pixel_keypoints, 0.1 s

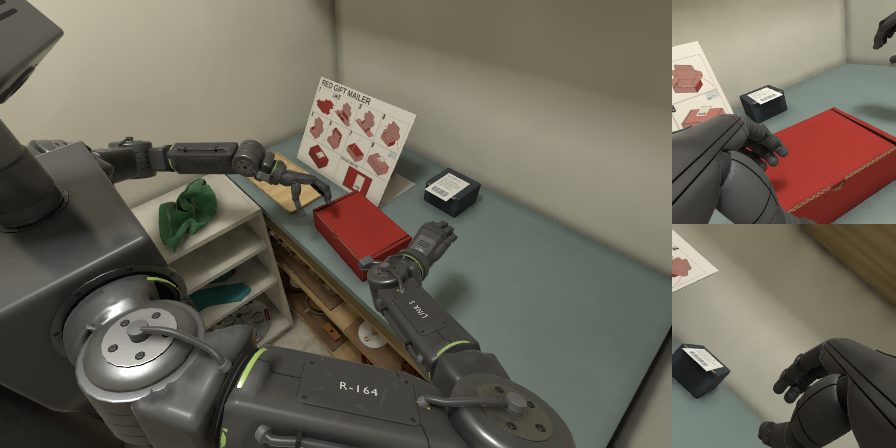R 206 38 710, 48 14 87, 43 -90 -10, 26, tips 13 20 104, 18 59 105, 3 59 105, -11 60 102, -23 61 92. L -53 -46 867, 38 87 30, -88 44 -16, 61, tips 12 -2 104, 17 -77 105, 3 -76 106, -11 -77 102, -23 -78 91. Base. Camera 1488, -6 -71 -70

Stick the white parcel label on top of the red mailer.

R582516504590542504601509503t500499499i500501500m500500500r500500500l500500500 L460408503464483501494461503t500501501i500500500m500500500r500500500l500500499 B530510499
